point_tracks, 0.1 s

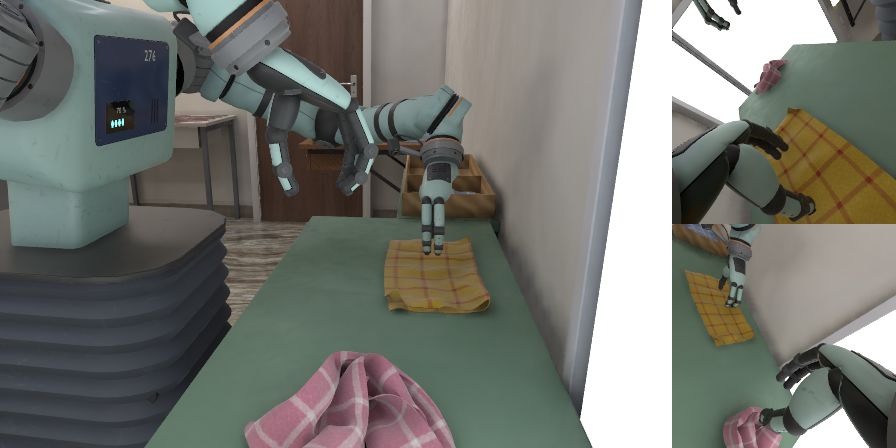R -16 -37 447, 1 96 29, 96 -9 25, 35, tips 13 16 104, 18 63 105, 3 63 105. L 142 23 762, 1 96 29, 16 -29 94, 58, tips 12 -4 104, 18 -75 105, 3 -74 105. Base. Camera 297, -1 -96 -29
0: (313.7, 35.1, 0.412)
1: (286.2, 182.6, 0.440)
2: (347.0, 178.3, 0.454)
3: (0.013, 0.016, 0.104)
4: (0.018, 0.063, 0.105)
5: (0.003, 0.063, 0.105)
10: (433.4, 158.7, 0.727)
11: (429.3, 230.5, 0.799)
12: (430.2, 246.9, 0.725)
13: (0.012, -0.004, 0.104)
14: (0.018, -0.075, 0.105)
15: (0.003, -0.074, 0.105)
base: (0.000, 0.000, 0.000)

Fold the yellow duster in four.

0: (314.0, 35.2, 0.412)
1: (286.3, 182.7, 0.440)
2: (347.3, 178.4, 0.454)
3: (0.013, 0.015, 0.104)
5: (0.004, 0.063, 0.105)
10: (433.7, 166.6, 0.731)
11: (429.6, 237.4, 0.802)
12: (430.5, 254.4, 0.729)
13: (0.013, -0.005, 0.104)
14: (0.018, -0.074, 0.105)
